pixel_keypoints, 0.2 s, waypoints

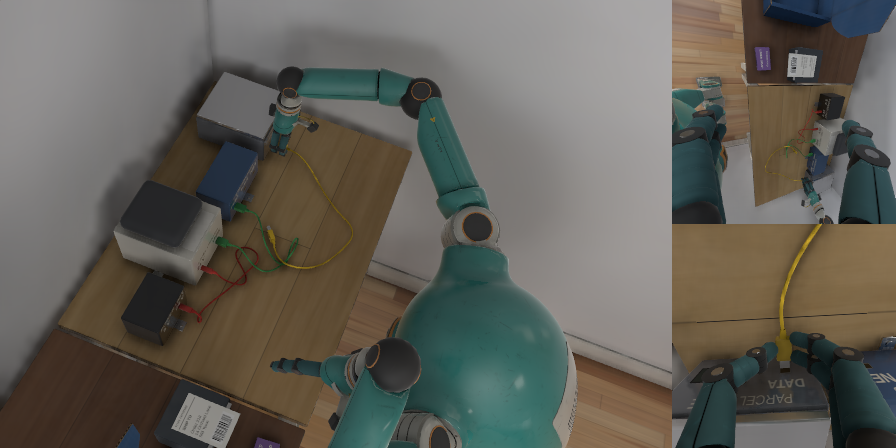R -139 -208 1684, -16 51 85, -34 78 -53, 12, tips 0 -15 144, 12 14 146, -12 14 146. L -31 265 1048, -46 33 82, -82 -51 -25, 126, tips 0 75 145, 12 -74 147, -12 -74 147. Base. Camera 2221, 11 -50 -86

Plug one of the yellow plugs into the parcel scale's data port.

R449335501446376499443384503t500521490i500484494m500484494 L515725500
